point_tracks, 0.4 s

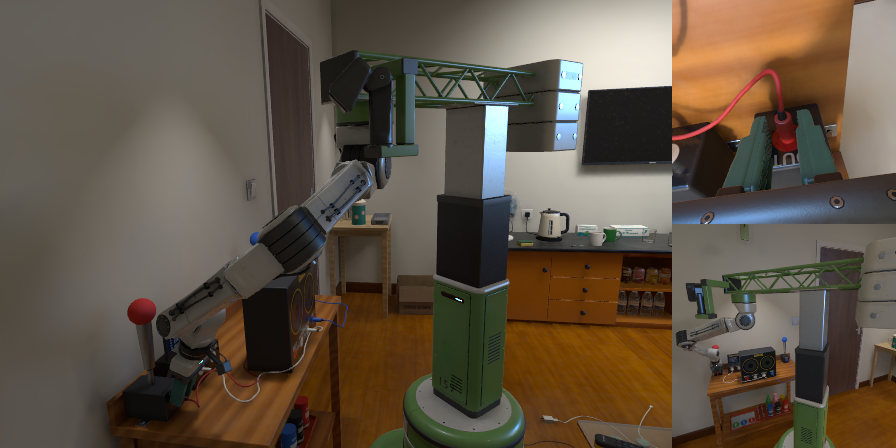R -364 401 931, -33 91 26, -20 20 -96, 25. Base. Camera 1376, -3 -98 -20
0: (191.8, 351.7, 0.900)
1: (185.3, 388.0, 0.953)
2: (174.3, 399.9, 0.910)
base: (0.000, 0.000, 0.000)

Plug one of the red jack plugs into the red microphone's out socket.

0: (192.0, 352.0, 0.900)
1: (185.9, 387.6, 0.955)
2: (173.6, 400.8, 0.907)
base: (0.000, 0.000, 0.002)
